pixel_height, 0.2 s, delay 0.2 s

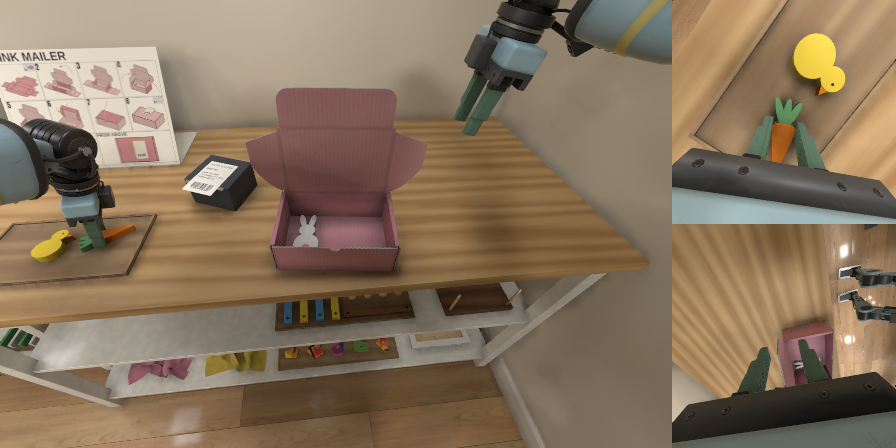R 220 216 440, -18 98 0, -1 0 -100, 40. L -510 445 382, -22 96 -14, -50 1 87, 31. Base. Head 0 47. Camera 469, 0 73 68, 100 0 0

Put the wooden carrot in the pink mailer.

R466119253 L110215079501528500486 B500500500 E500500
